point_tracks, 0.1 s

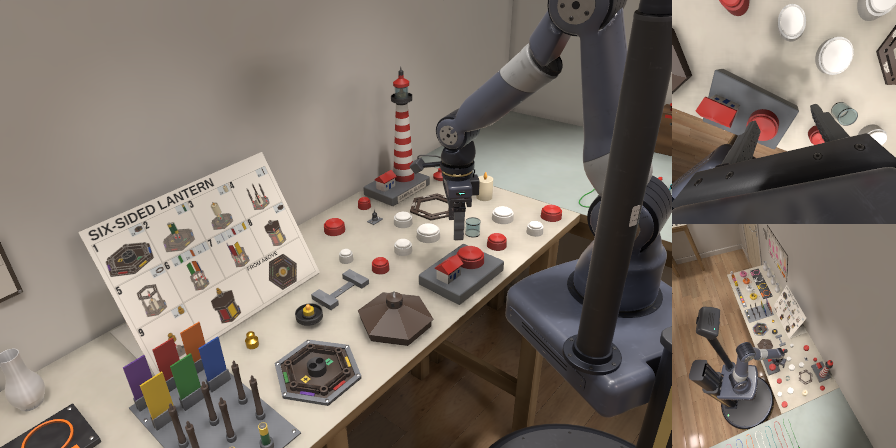R 264 1 1263, 9 85 51, 4 -52 86, 75. Base. Camera 772, -8 -85 -52
0: (456.1, 174.3, 1.202)
1: (458.0, 234.9, 1.222)
2: (452.2, 212.5, 1.304)
base: (0.000, 0.000, 0.000)

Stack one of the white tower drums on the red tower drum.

0: (441.8, 169.3, 1.251)
1: (442.4, 227.7, 1.271)
2: (440.5, 206.5, 1.352)
